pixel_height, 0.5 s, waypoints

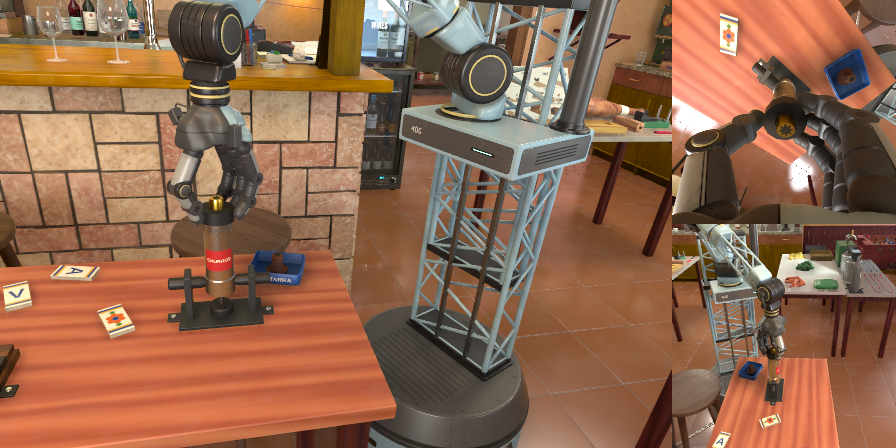R -184 344 756, 0 100 0, 65 0 76, 53, tips 0 -38 175, 30 26 177, 0 38 179, -30 25 177. Camera 570, 3 43 90, 100 -6 0

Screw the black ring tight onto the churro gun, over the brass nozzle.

R215207224500512501485t500512497i500498499m500484496r500498500
